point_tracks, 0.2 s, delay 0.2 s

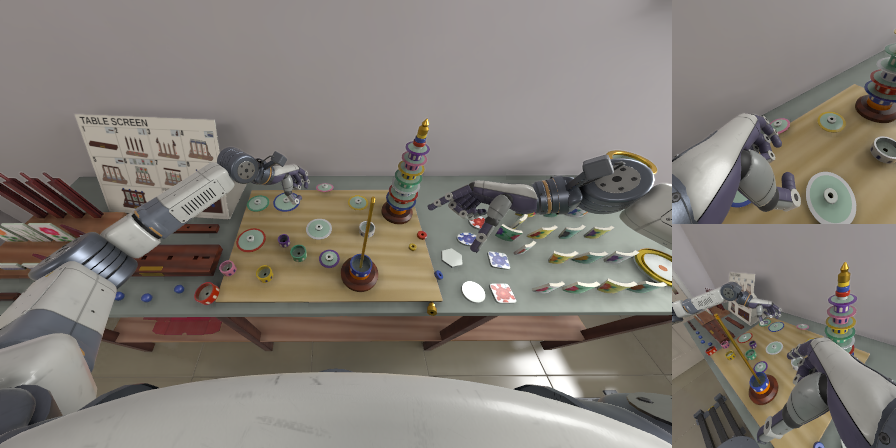R 237 1 454, -66 68 31, -46 -70 55, 72, tips 15 -12 123, 15 105 124, 7 44 75, -10 40 67, -21 39 60. L -98 -91 696, 46 65 61, -28 76 -59, 24, tips 16 -20 106, 17 -73 107, 6 -44 74, -10 -40 67, -22 -39 60. Base. Head 0 52. Camera 600, 0 -62 -79
0: (505.1, 179.5, 0.417)
1: (470.1, 240.2, 0.429)
2: (436.0, 208.5, 0.479)
3: (0.015, -0.012, 0.123)
4: (0.015, 0.105, 0.124)
5: (0.007, 0.044, 0.075)
6: (-0.010, 0.040, 0.067)
7: (-0.021, 0.039, 0.060)
10: (280.2, 162.3, 0.623)
11: (301.0, 198.5, 0.683)
12: (306.1, 189.0, 0.709)
13: (0.016, -0.020, 0.106)
14: (0.017, -0.073, 0.107)
15: (0.006, -0.044, 0.074)
16: (-0.010, -0.040, 0.067)
17: (-0.022, -0.039, 0.060)
base: (0.000, 0.000, 0.000)
head: (0.002, 0.908)

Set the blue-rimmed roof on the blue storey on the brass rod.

4: (0.015, 0.106, 0.124)
10: (262.0, 164.1, 0.681)
11: (284.6, 195.5, 0.747)
12: (287.7, 186.5, 0.774)
14: (0.017, -0.073, 0.108)
15: (0.006, -0.044, 0.075)
16: (-0.010, -0.040, 0.066)
17: (-0.021, -0.039, 0.060)
head: (0.003, 0.908)
